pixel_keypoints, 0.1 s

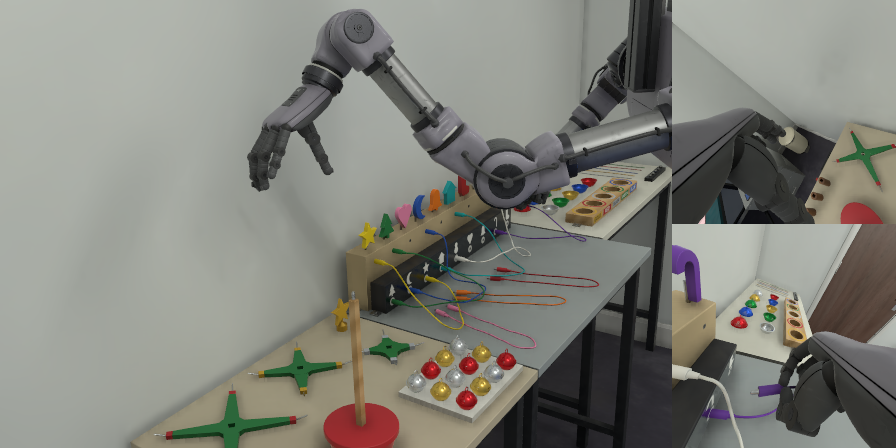R 542 -45 2099, -4 83 55, 80 -30 51, 0, tips 14 38 107, 21 51 109, 5 45 63, -12 43 55, -28 40 51. L -67 -78 1145, 11 96 25, 90 -21 39, 96, tips 15 12 123, 26 -105 124, 5 -106 125, -16 -106 122, -40 -102 103. Base. Camera 806, -6 -94 -34

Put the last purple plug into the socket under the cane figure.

R691410524680464522685462522t503510495i499491494m500500500r500500500l500500500 L447310500 B500500500
